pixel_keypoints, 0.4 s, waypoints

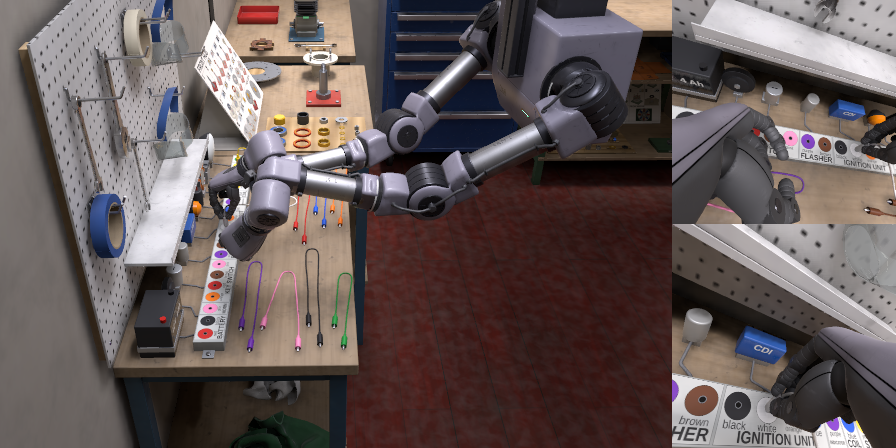R -271 -25 1702, -7 83 55, -93 -25 26, 1, tips 15 38 124, 21 55 126, 5 54 126, -11 41 62, -27 38 56. L -192 26 1516, 14 9 99, 83 -55 -7, 10, tips 15 -29 109, 22 -64 110, 5 -43 74, -11 -40 66, -27 -37 59. Base. Camera 1000, 0 -83 -56

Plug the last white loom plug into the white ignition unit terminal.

R392431507396494507391492506t501508498i500497499m500495498r500500500l500500500 L397510500419510500405523500t500500500i500500500m500500500r500500500l500500500
